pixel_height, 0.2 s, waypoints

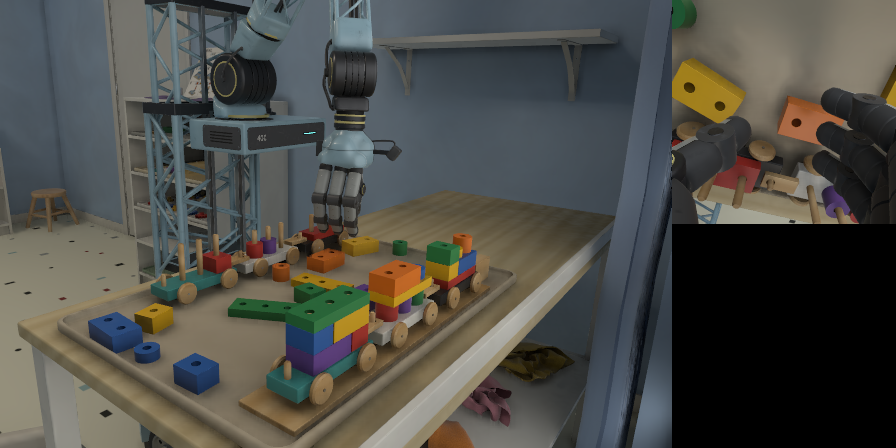R 24 257 992, -2 100 -3, -35 -3 -94, 54, tips 0 -40 176, 30 38 178, 0 38 178, -30 38 178. Base. Camera 357, 1 26 97, 100 -2 0

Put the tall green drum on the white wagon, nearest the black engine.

R383225074502424499501t500500500i500500500m500501501r500500500 B500500499
